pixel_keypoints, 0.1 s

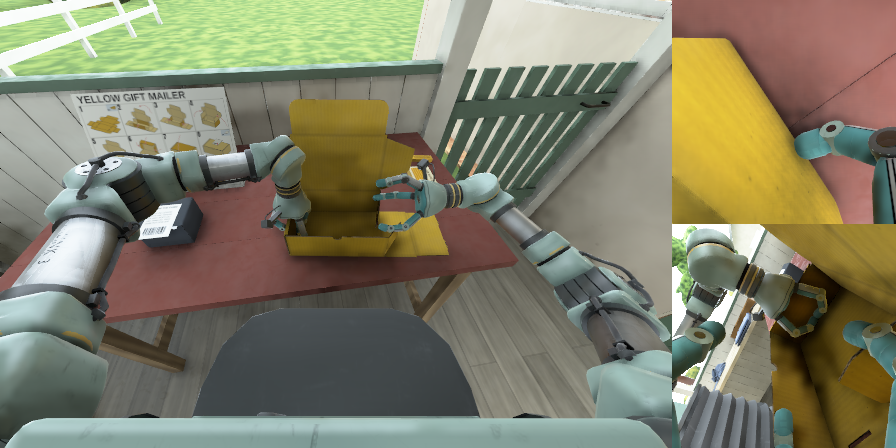R 113 -53 570, -99 9 8, 12 66 74, 104, tips 0 -60 147, 52 30 147, -52 30 147. L -113 20 660, -1 66 75, -100 -2 1, 9, tips 0 17 129, 7 -7 127, -7 -7 127. Base. Head 0 49. Camera 513, 0 -66 -75

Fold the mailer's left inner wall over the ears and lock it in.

R591465516544440509542498522t500500500i502511498m497514498 L455461499454507499468507499t500506501i507497501m493497501 B500500500 E500499
